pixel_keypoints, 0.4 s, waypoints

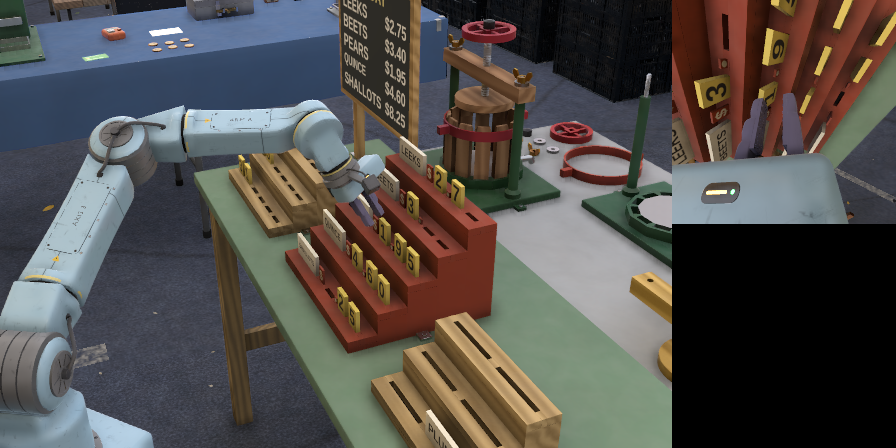R 59 -11 1495, 50 78 37, -61 63 -48, 20. Base. Camera 893, -3 -88 -48

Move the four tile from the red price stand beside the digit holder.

R502421508523503512505515516 B500500500
